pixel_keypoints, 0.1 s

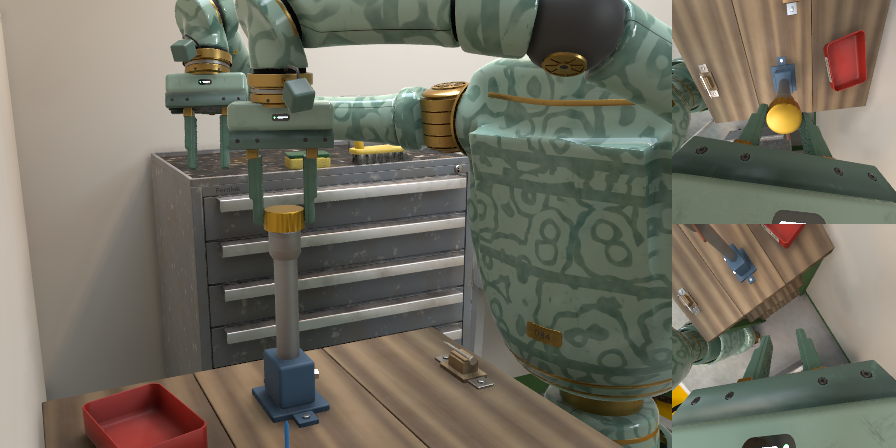R -180 -89 974, 3 100 -8, -100 3 -4, 34. L -58 -13 768, 1 97 24, -100 2 -6, 45. Base. Camera 394, -1 -97 -23

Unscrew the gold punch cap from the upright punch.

R372281500390404500356405501 L445319503424485493471478512 B500500500
